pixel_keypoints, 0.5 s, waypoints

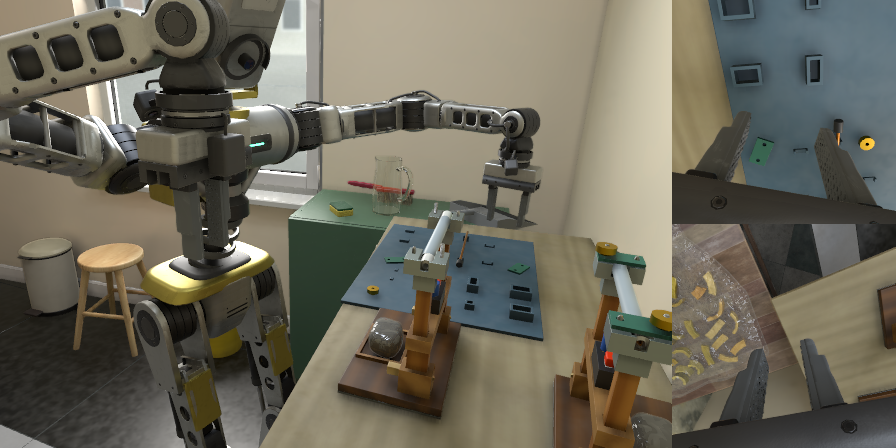R -136 18 499, -2 94 34, 44 -30 85, 29. L 378 -14 1061, -2 94 35, -80 -23 55, 56. Base. Camera 532, 2 -94 -34

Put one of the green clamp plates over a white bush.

R361351500 L691455629670517625698529624 B500500500
